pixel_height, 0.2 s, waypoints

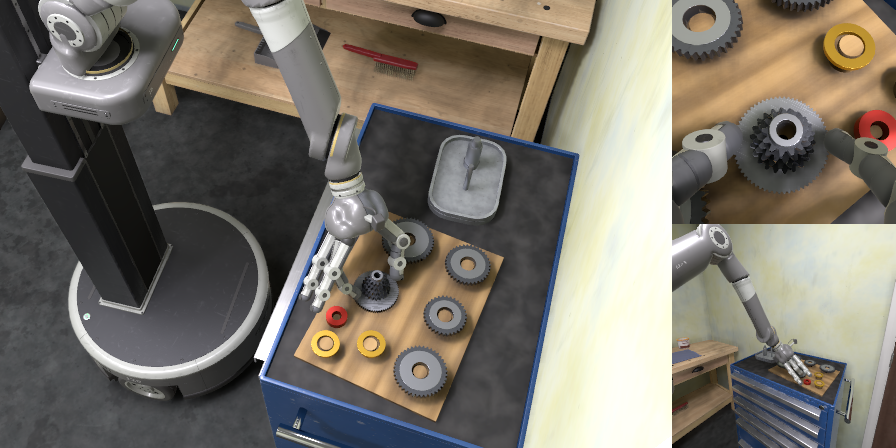R 71 1162 627, 27 78 -57, -89 -2 -45, 63, tips 0 -45 176, 30 125 157, 0 42 178, -30 125 157. Base. Camera 1210, 0 84 54, 100 0 0

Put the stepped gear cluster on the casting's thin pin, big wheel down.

R373280042501499499499t500500500i500500499m500500500r500500499 B501500500
